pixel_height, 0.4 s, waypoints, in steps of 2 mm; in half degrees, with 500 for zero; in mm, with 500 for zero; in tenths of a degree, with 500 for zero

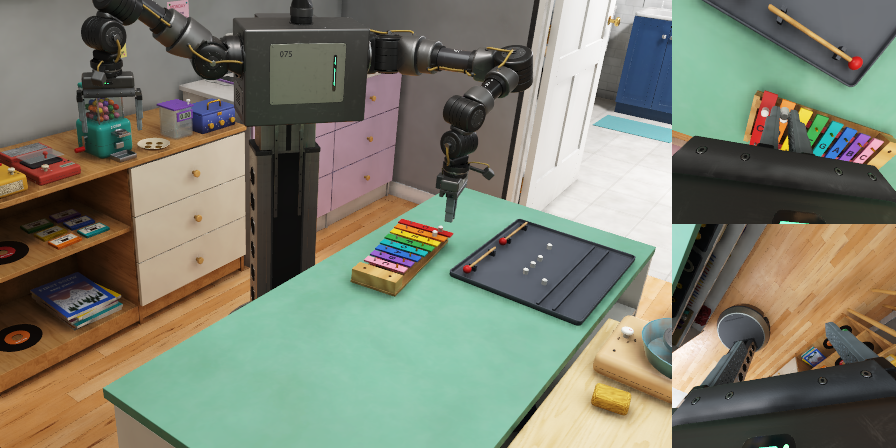R -492 542 1569, 0 100 0, -95 0 -30, 110. L 346 800 1709, 1 100 0, -40 0 -92, 13. Base. Camera 1688, 2 44 90, 100 -5 0

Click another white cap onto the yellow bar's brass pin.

R111124573500500500500 L428227431501512501487
